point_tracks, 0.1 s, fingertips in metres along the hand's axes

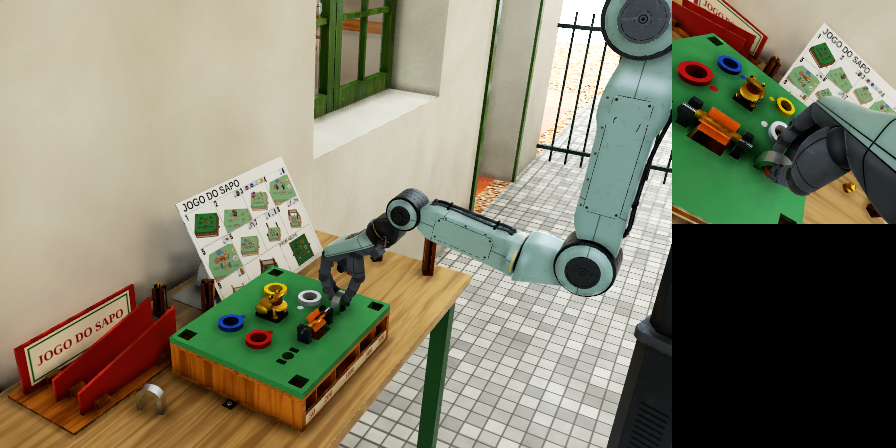R 11 150 1402, -7 90 44, -86 -28 44, 12, tips 20 41 148, 31 72 150, 9 72 150, -14 52 67. Base. Camera 857, 4 -91 -42
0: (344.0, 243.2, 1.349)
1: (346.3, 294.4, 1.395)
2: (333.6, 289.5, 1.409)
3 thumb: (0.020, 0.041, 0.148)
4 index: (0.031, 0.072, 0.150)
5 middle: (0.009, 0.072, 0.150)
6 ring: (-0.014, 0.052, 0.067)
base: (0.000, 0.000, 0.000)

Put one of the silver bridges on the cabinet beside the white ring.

0: (343.9, 244.9, 1.351)
1: (344.0, 295.0, 1.399)
2: (336.0, 292.0, 1.408)
3 thumb: (0.021, 0.052, 0.145)
4 index: (0.030, 0.067, 0.148)
5 middle: (0.008, 0.066, 0.147)
